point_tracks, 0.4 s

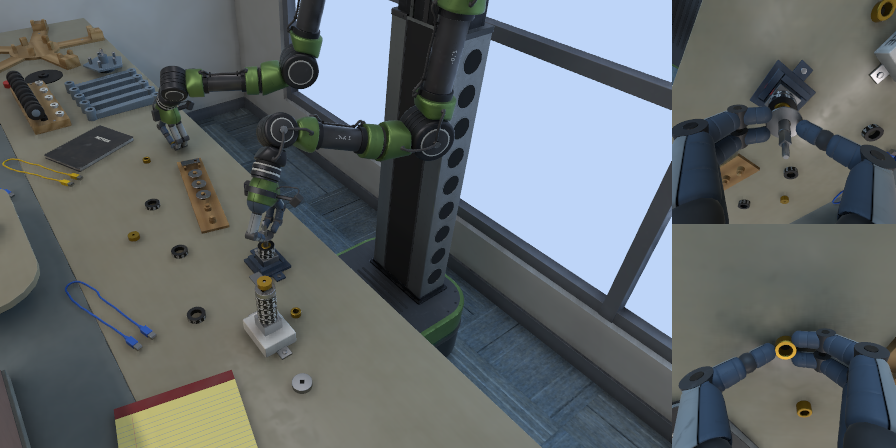R -494 -239 1629, -1 78 63, 72 44 -53, 15, tips 0 -16 130, 12 16 131, -12 14 130. L -155 27 1173, -4 79 61, -35 56 -75, 24, tips 0 20 129, 12 -20 130, -12 -21 131. Base. Camera 848, 1 -78 -63
0: (166.0, 109.2, 1.554)
1: (170.4, 142.9, 1.638)
2: (176.7, 147.0, 1.620)
3: (0.000, -0.016, 0.130)
4: (0.012, 0.016, 0.131)
5: (-0.012, 0.014, 0.130)
10: (262.4, 190.1, 1.100)
11: (260.0, 241.0, 1.157)
12: (268.9, 229.6, 1.190)
13: (0.000, 0.020, 0.129)
14: (0.012, -0.020, 0.130)
15: (-0.012, -0.021, 0.131)
base: (0.000, 0.000, 0.000)

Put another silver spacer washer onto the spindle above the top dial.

0: (166.0, 109.1, 1.554)
1: (171.7, 143.7, 1.634)
2: (175.4, 146.1, 1.624)
3: (0.000, -0.013, 0.128)
4: (0.012, 0.014, 0.130)
5: (-0.012, 0.012, 0.129)
10: (263.3, 200.0, 1.116)
11: (262.3, 247.8, 1.178)
12: (268.1, 240.2, 1.200)
13: (0.000, 0.016, 0.127)
14: (0.012, -0.017, 0.129)
15: (-0.012, -0.017, 0.129)
